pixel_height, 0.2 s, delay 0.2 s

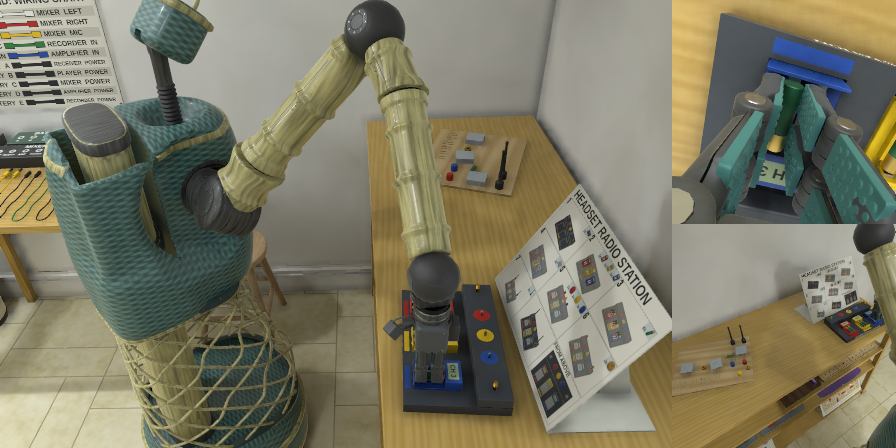R 136 844 717, 1 100 0, 9 0 100, 13. Base. Camera 901, -3 57 82, 100 5 0

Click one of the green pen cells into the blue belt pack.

R428370054500500500495
